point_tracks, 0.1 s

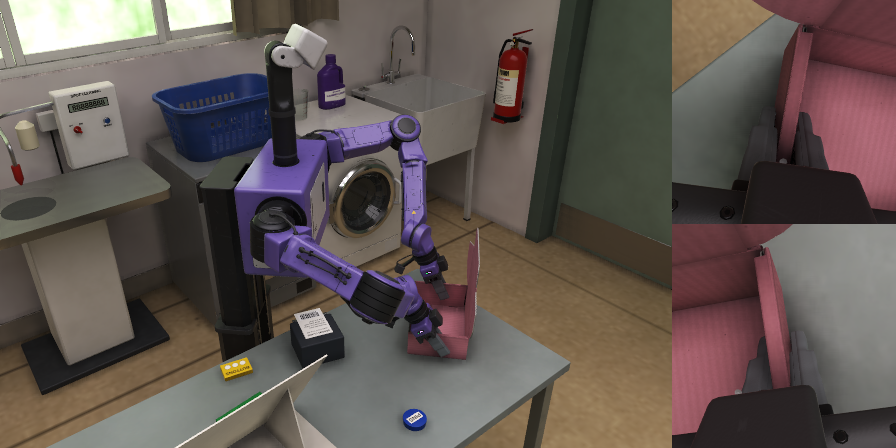R 287 332 1566, 58 76 31, -18 49 -85, 13. L 321 206 1753, 44 83 34, -18 46 -87, 15. Base. Camera 1889, -3 -87 -49
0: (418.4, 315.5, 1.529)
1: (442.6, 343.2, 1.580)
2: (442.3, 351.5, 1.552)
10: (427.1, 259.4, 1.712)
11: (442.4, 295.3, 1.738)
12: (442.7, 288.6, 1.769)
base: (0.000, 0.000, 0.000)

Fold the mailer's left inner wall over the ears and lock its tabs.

0: (418.3, 317.7, 1.534)
1: (442.4, 346.3, 1.581)
2: (442.2, 352.4, 1.560)
10: (427.4, 260.3, 1.712)
11: (442.8, 294.9, 1.744)
12: (443.0, 289.6, 1.767)
